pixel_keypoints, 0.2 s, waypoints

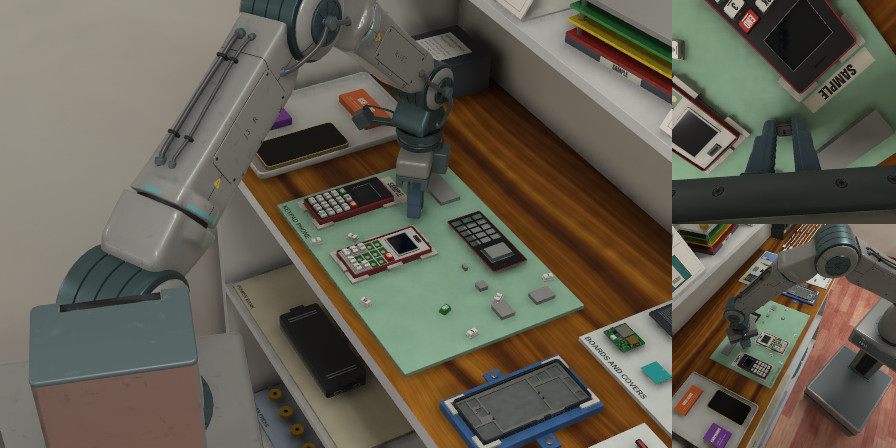R 122 -28 1717, 0 77 64, 23 -62 75, 15. Base. Camera 1094, 0 -77 -64

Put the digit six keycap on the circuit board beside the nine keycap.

R581376500576479501580462499 B500500500
